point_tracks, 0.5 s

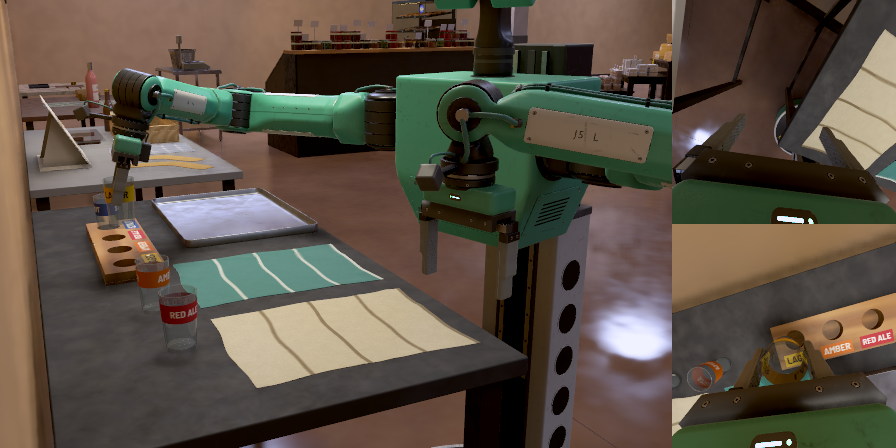R -428 -55 1347, -24 96 17, -32 -24 92, 57. L 164 66 878, 1 96 27, -64 -20 74, 110. Base. Camera 1330, -1 -96 -27
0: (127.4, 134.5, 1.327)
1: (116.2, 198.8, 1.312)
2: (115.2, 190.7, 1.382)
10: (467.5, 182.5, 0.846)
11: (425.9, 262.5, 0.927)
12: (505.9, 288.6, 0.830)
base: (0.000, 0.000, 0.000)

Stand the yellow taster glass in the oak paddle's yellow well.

0: (129.7, 149.1, 1.354)
1: (117.7, 211.8, 1.343)
2: (118.6, 203.7, 1.409)
10: (467.3, 182.9, 0.846)
11: (425.5, 262.9, 0.926)
12: (505.6, 289.1, 0.830)
